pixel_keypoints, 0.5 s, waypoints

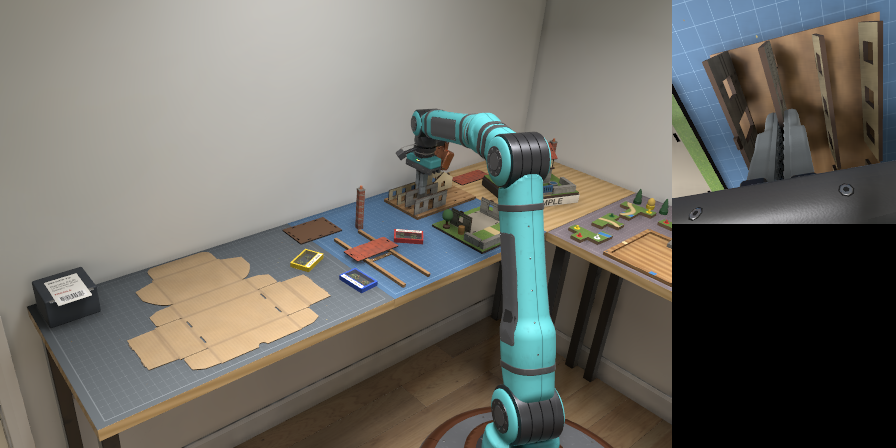R 271 -111 2080, -3 88 47, -60 -39 70, 3. Base. Camera 942, 3 -88 -47

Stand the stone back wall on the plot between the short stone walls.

R600365475598420477594418474 B500500500
